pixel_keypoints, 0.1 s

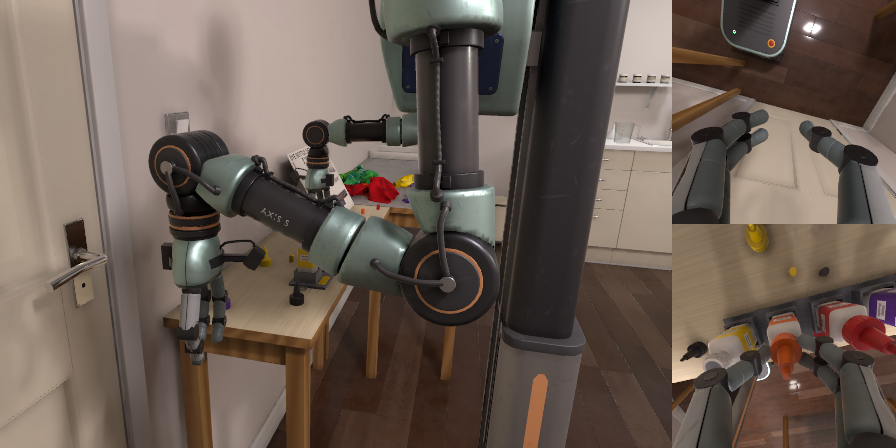R -51 -8 1326, -2 96 28, 43 -25 87, 27, tips 0 -22 145, 12 22 146, -12 22 147. L -173 152 634, -2 96 28, -3 28 -96, 34, tips 0 26 145, 12 -25 146, -12 -25 146. Base. Camera 513, 2 -96 -28

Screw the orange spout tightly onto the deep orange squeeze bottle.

R481429500475497497485490503t500497500i500503500m500503500 L361544500360692496373657503t500501500i500500500m500500500 B500500500
